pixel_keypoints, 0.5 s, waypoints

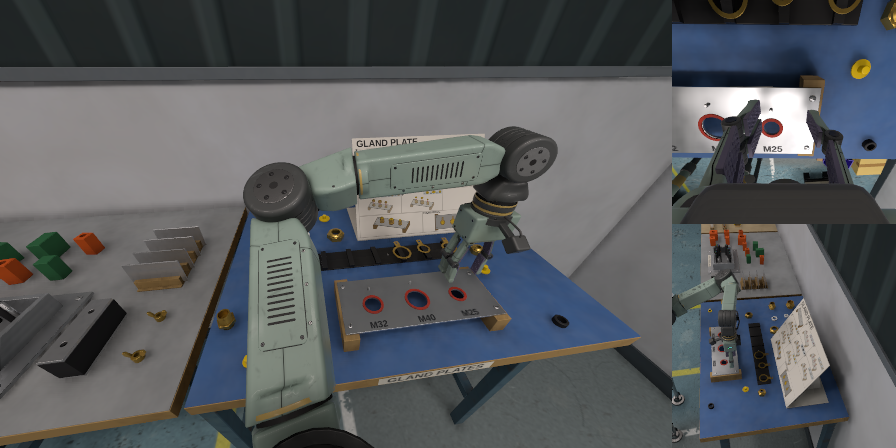R 273 94 482, 0 81 58, 99 -8 11, 57. Base. Camera 1323, 0 -81 -58

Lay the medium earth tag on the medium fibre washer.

R632462762604521730630517727 B500500500
